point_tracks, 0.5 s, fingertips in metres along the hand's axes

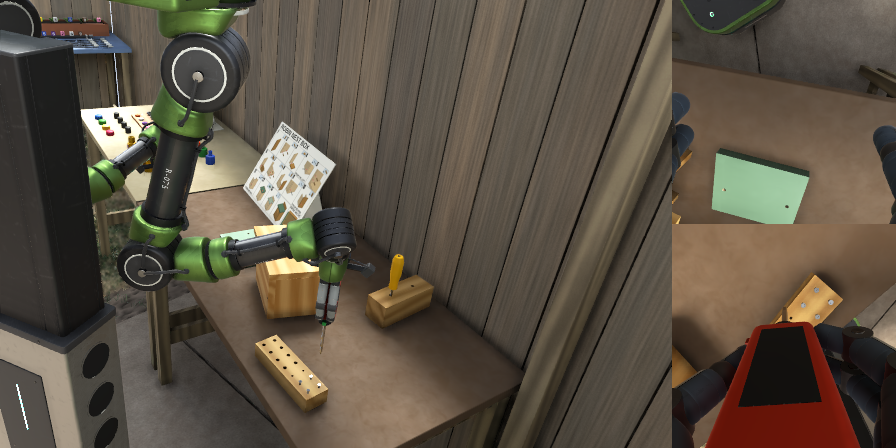R -17 177 1147, -11 87 48, -13 47 -87, 35, tips 0 -26 144, 12 26 146, -12 26 146. L -481 -60 1531, -6 93 37, -60 -33 73, 125, tips 0 72 146, 12 -70 147, -12 -70 147. Base. Camera 1781, 11 -87 -48
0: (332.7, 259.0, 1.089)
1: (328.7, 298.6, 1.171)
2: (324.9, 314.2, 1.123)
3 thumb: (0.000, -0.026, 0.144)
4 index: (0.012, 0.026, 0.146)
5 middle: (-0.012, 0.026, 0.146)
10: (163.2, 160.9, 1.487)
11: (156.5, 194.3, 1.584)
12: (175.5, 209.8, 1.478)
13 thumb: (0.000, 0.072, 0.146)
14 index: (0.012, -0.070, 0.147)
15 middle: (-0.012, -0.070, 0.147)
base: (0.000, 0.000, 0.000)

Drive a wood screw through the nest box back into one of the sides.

0: (322.1, 275.8, 1.081)
1: (318.6, 316.9, 1.156)
2: (314.4, 328.5, 1.121)
3 thumb: (0.000, 0.014, 0.123)
4 index: (0.012, -0.009, 0.131)
5 middle: (-0.012, -0.008, 0.131)
10: (163.2, 160.8, 1.487)
11: (156.5, 194.3, 1.584)
12: (175.4, 209.7, 1.479)
